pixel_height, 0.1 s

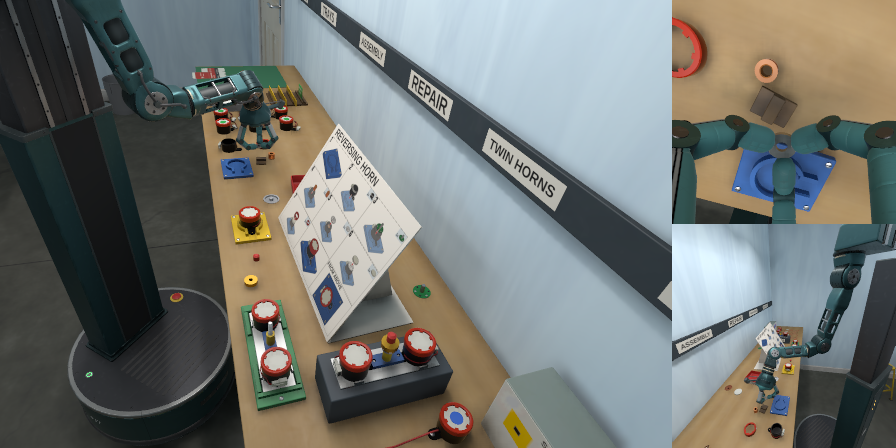R -192 624 1195, 8 99 8, 11 7 -99, 18, tips 0 -17 136, 13 8 135, -17 10 136. Base. Camera 685, 5 60 79, 100 -8 0

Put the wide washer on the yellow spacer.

R259144079510510493485t500501499i497498499m504498498 B500500500
